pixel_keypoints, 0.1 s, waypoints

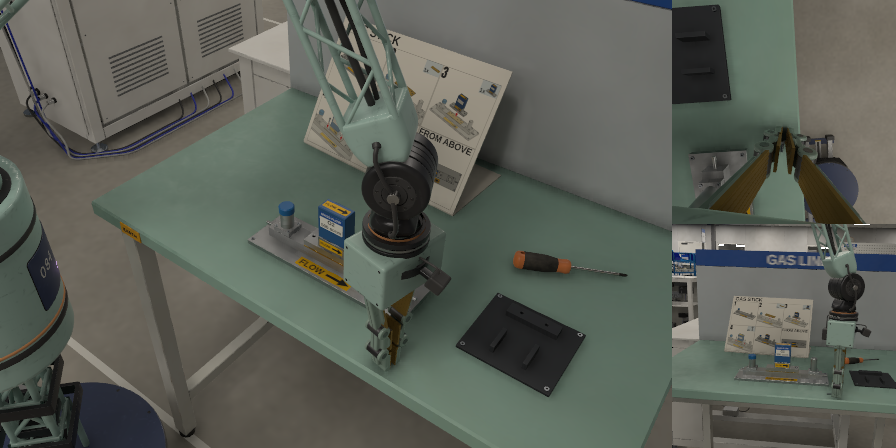R 79 201 1000, 0 77 63, -76 41 -50, 7. Camera 1692, 0 -77 -63

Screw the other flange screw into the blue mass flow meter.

R553609500553684499545694503
